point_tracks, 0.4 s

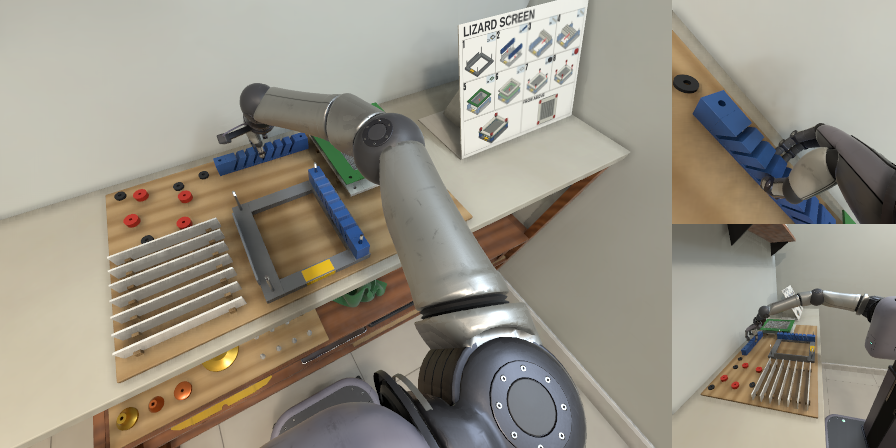R -194 -190 725, 0 57 82, -43 -74 51, 26, tips 13 18 104, 20 57 105, 5 57 105, -8 34 55. Base. Head -27 56. Camera 1415, 0 -56 -83
0: (245.7, 104.2, 0.626)
1: (260.7, 153.1, 0.713)
2: (255.4, 141.9, 0.737)
3: (0.013, 0.018, 0.104)
4: (0.020, 0.057, 0.105)
5: (0.005, 0.057, 0.105)
6: (-0.008, 0.034, 0.055)
base: (0.000, 0.000, 0.000)
head: (-0.464, 0.970)

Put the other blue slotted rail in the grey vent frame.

0: (245.4, 103.3, 0.624)
1: (259.5, 150.4, 0.715)
2: (256.2, 143.3, 0.730)
3: (0.014, 0.036, 0.100)
4: (0.019, 0.050, 0.104)
5: (0.005, 0.052, 0.103)
6: (-0.008, 0.034, 0.052)
